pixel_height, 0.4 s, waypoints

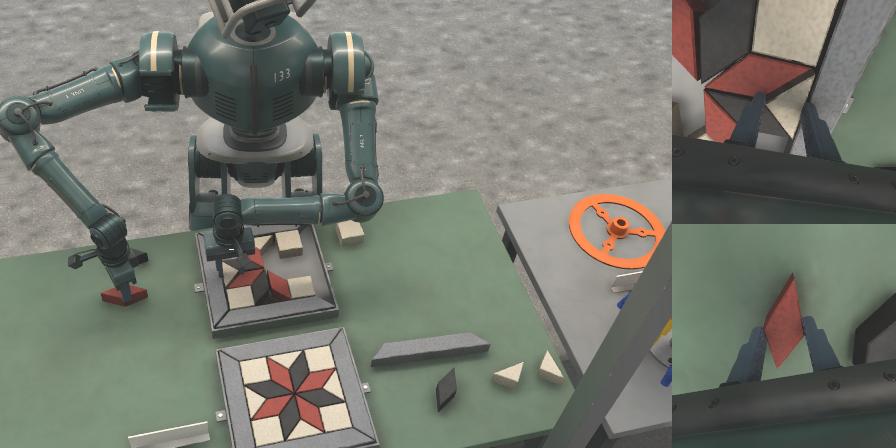R -404 1541 1107, 0 100 0, -52 0 86, 40. L -158 1532 1167, 0 100 0, -97 0 -25, 39. Base. Camera 1584, 5 76 65, 100 -6 0

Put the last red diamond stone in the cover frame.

R122288043500500500489 L230269053500500500515
